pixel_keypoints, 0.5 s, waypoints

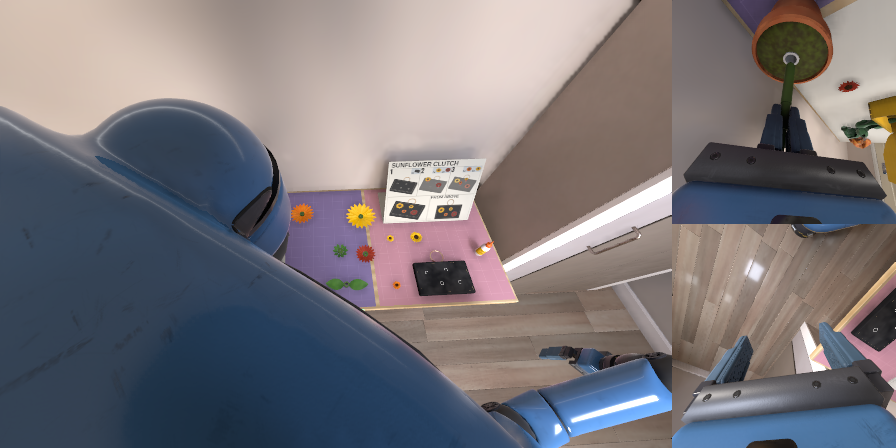R 618 392 603, 0 50 87, -71 -61 35, 94. L -492 -177 995, -50 6 86, -60 69 -40, 12. Base. Head 45 60. Camera 954, 0 -50 -87

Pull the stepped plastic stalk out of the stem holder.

R774720500 L393434516389444518392441512 B500500500
